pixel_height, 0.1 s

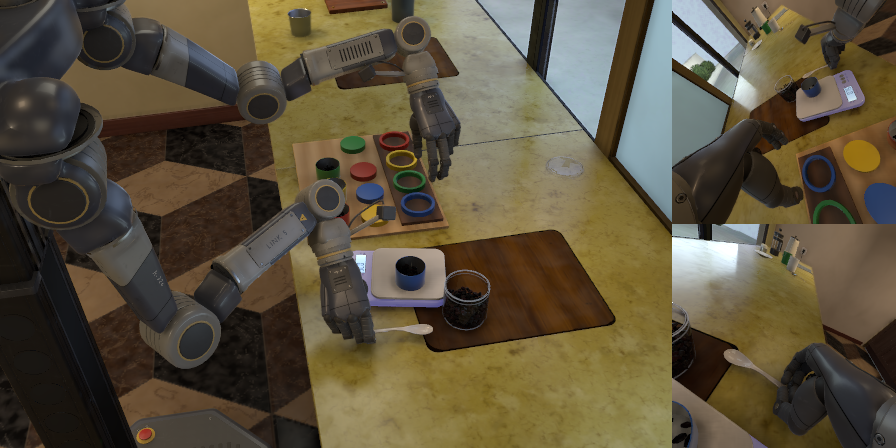R 15 877 775, 26 96 -7, 6 -9 -99, 0, tips 18 35 106, 19 54 108, 5 34 96, -10 42 59, -22 40 53. L 139 764 1107, 0 100 0, -34 0 94, 65, tips 15 -6 125, 24 -87 125, 7 -87 125, -10 -40 66, -22 -39 59. Base. Camera 887, -3 63 77, 100 5 0

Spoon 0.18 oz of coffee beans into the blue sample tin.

R369339000500500500500t500504498i501496498m500500500r500500500l500500500 L426162123t500500500i500500500m500500500r500500500l500500500 B500500500
